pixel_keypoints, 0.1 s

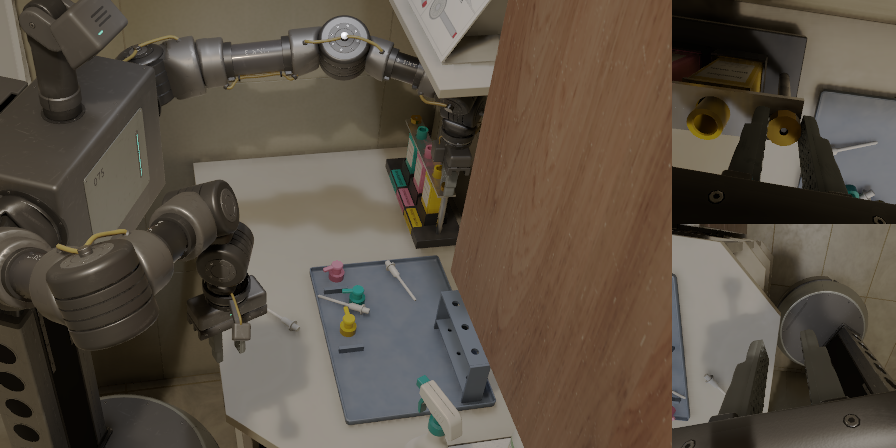R -167 194 1341, -6 74 67, -84 32 -43, 28. L 239 -82 1849, -6 74 67, 10 67 -73, 25. Base. Camera 1327, 6 -74 -67

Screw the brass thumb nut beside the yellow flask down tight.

R392605500407675500380693500 L618375500608446505611438495 B500500500
